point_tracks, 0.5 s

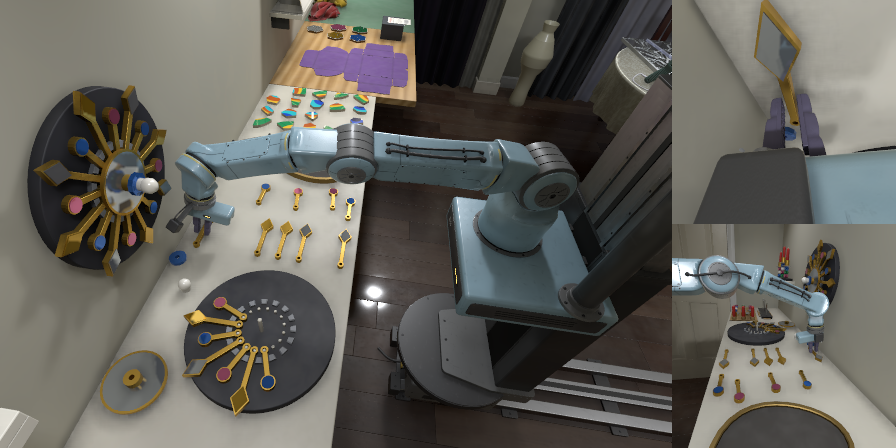R -340 10 911, -26 70 66, 96 27 9, 14. Base. Camera 1514, 6 -68 -73
0: (199.3, 190.5, 0.832)
1: (192.0, 225.2, 0.910)
2: (205.3, 228.9, 0.913)
base: (0.000, 0.000, 0.000)

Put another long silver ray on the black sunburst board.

0: (199.9, 190.9, 0.834)
1: (195.2, 226.5, 0.912)
2: (203.1, 228.7, 0.914)
